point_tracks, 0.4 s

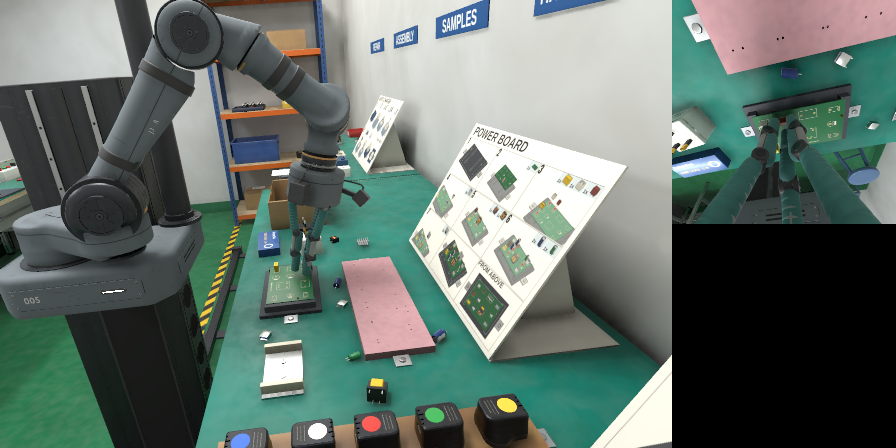R -65 82 782, -17 92 34, 58 37 -72, 13. Base. Camera 396, -7 -93 -36
0: (310.7, 207.3, 0.741)
1: (297.5, 260.9, 0.794)
2: (306.2, 268.3, 0.771)
base: (0.000, 0.000, 0.000)

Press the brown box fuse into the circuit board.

0: (311.1, 211.0, 0.744)
1: (298.5, 264.7, 0.795)
2: (305.9, 271.1, 0.775)
